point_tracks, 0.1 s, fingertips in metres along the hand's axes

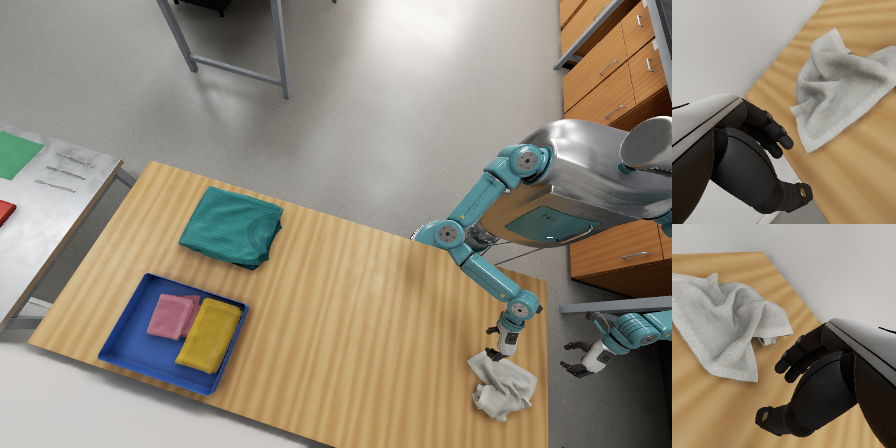R 530 402 906, -7 36 93, -9 92 -37, 42, tips 15 18 125, 21 75 125, 4 75 126. L 793 453 907, -8 36 93, 43 -83 36, 42, tips 15 -18 124, 21 -75 125, 4 -75 125. Base. Camera 1887, 7 -36 -93
0: (514.5, 342.2, 0.794)
1: (488.8, 330.7, 0.917)
2: (491.0, 350.3, 0.894)
3 thumb: (0.015, 0.018, 0.125)
4 index: (0.021, 0.075, 0.125)
5 middle: (0.004, 0.075, 0.126)
10: (601.7, 359.2, 0.796)
11: (567.3, 346.2, 0.919)
12: (565.1, 364.4, 0.896)
13 thumb: (0.015, -0.018, 0.124)
14 index: (0.021, -0.075, 0.125)
15 middle: (0.004, -0.075, 0.125)
base: (0.000, 0.000, 0.000)

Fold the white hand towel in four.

0: (514.1, 342.2, 0.796)
1: (488.4, 330.7, 0.919)
2: (490.6, 350.2, 0.896)
3 thumb: (0.015, 0.019, 0.125)
10: (599.0, 360.9, 0.796)
11: (565.1, 347.6, 0.918)
12: (562.9, 365.8, 0.896)
15 middle: (0.004, -0.076, 0.125)
